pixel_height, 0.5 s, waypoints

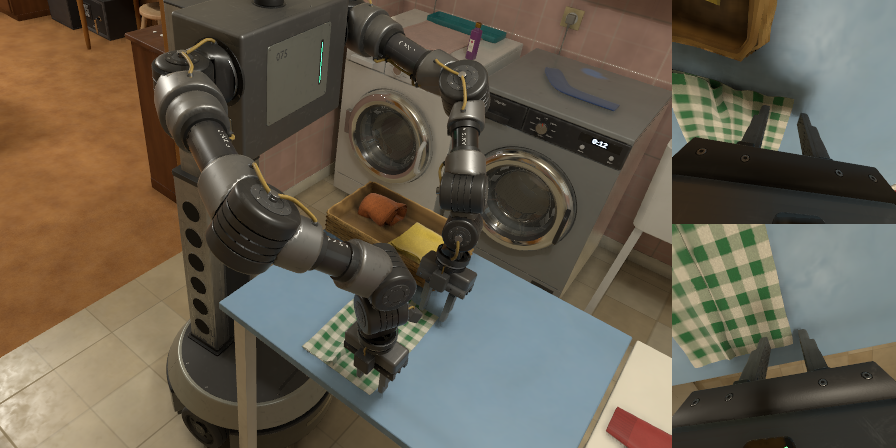R 144 873 635, 6 100 7, 77 -1 -64, 40. L 289 871 819, -10 99 -14, 80 0 -60, 40. Base. Camera 903, 5 62 78, 100 -9 0

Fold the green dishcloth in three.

R367382011500501500493 L429314012500499500490
